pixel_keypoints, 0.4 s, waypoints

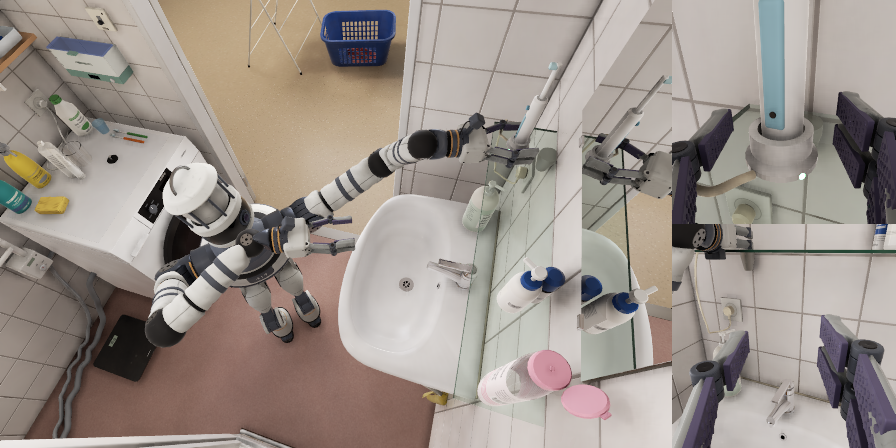R 24 20 878, 99 -11 -3, 8 87 -49, 54. L 430 -191 850, 100 -3 -4, 1 87 -48, 78. Camera 2053, -9 -48 -87

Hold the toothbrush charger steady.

R459519500 L608378499665400498656351498
